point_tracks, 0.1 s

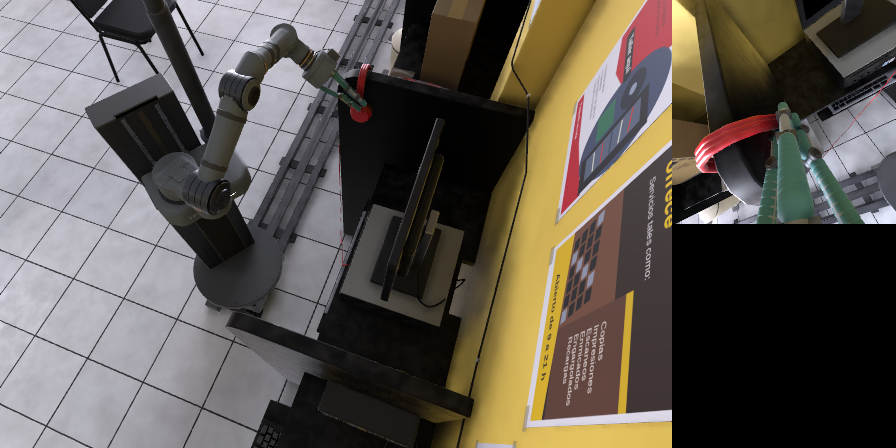R 79 -384 1340, 77 51 39, -25 80 -55, 15. Base. Camera 1369, -4 -45 -89
0: (330.6, 78.5, 1.293)
1: (360.8, 99.2, 1.349)
2: (358.4, 106.2, 1.330)
base: (0.000, 0.000, 0.000)

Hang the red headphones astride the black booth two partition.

0: (327.6, 70.5, 1.269)
1: (358.0, 93.3, 1.321)
2: (356.7, 97.4, 1.310)
